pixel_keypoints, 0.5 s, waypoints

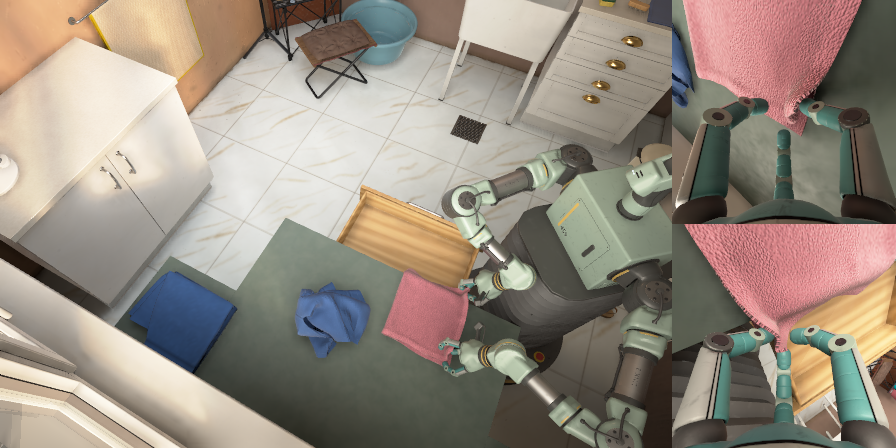R 450 225 1431, -39 30 87, -24 -95 22, 21, tips 0 -21 144, 14 8 143, -15 9 143. L 354 413 1318, -48 24 84, 85 -9 51, 42, tips 0 29 147, 25 -14 147, -25 -15 147. Base. Camera 2183, 0 -49 -87

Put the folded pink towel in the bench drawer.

R659586495636609494630581497t500488502i514508503m487508503 L644698491623692494607700490t500503500i503499500m498499500 B500500500
